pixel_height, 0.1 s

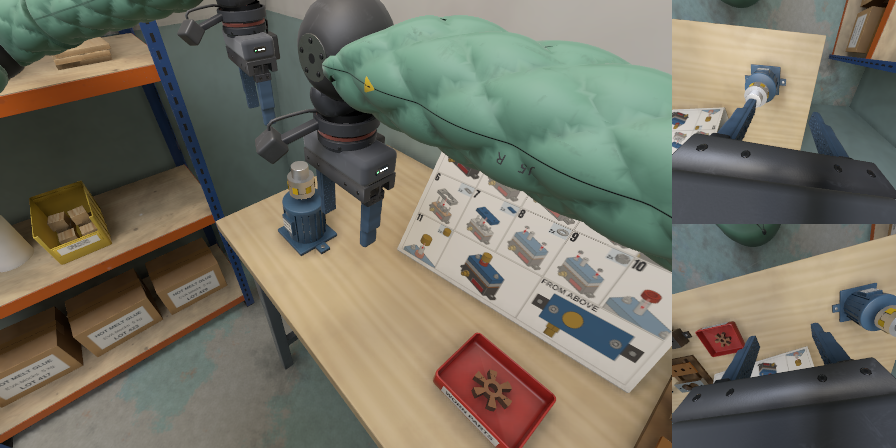R 8 290 318, 0 100 0, -62 0 79, 73. L -140 236 556, 1 100 0, -50 1 87, 75. Camera 520, -2 68 73, 100 2 0

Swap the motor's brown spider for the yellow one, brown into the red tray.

done
